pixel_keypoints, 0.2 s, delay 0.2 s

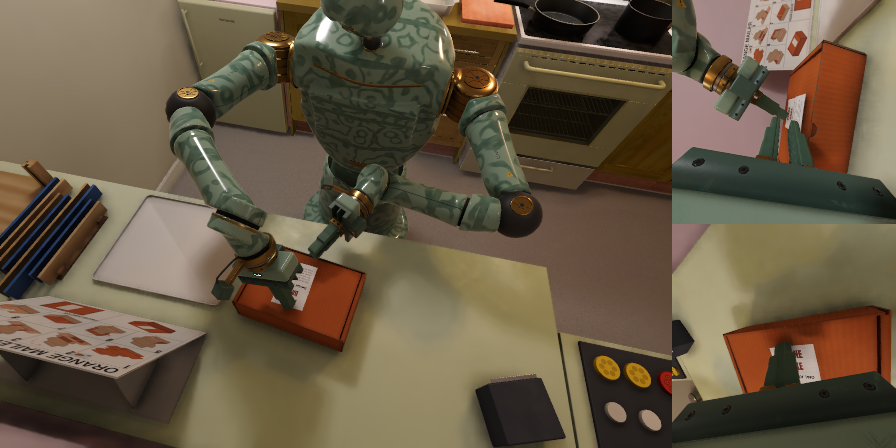R -93 150 654, 29 75 59, -89 -3 46, 0. L -41 55 700, -64 70 -32, 8 47 88, 13. Base. Camera 711, 4 -57 -82

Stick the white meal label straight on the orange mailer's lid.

R425546490455612492447610492 L554495419509553451506544448 B500500500
